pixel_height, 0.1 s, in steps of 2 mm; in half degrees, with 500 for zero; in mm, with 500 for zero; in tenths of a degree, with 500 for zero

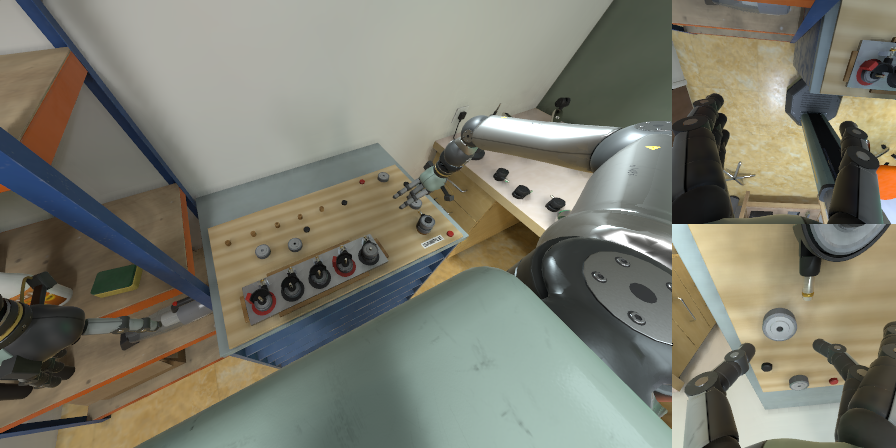R 316 626 584, -15 97 20, -90 -5 -44, 66, tips 0 -43 145, 23 102 129, 0 41 147, -23 102 129. L -409 446 56, 0 100 0, 90 0 43, 126, tips 0 76 145, 23 -74 147, 0 -74 147, -23 -74 147. Base. Camera 1552, 0 81 58, 100 0 0

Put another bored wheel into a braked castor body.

R418195458500499500496t500503500i500500500m500497500r500500500 L103344553500500500500 B500500500
